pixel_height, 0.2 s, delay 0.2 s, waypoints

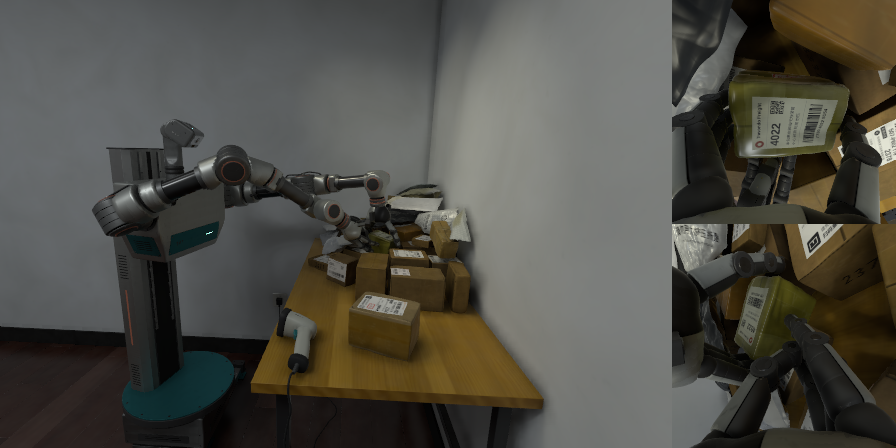R 139 333 1233, 69 57 44, -19 73 -65, 0, tips 0 25 136, 23 9 156, 0 33 156, -23 9 155. L 184 341 1262, 14 99 7, 77 -7 -64, 120, tips 0 75 144, 23 -62 147, 0 -63 147, -23 -63 146. Base. Camera 474, 1 21 98, 100 -2 0

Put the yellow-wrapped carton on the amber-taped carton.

R369240142499499500500t500506495i500499500m500486498r500500500 L380241133499500500481t500485505i500507501m500508501r500509502 B500500500
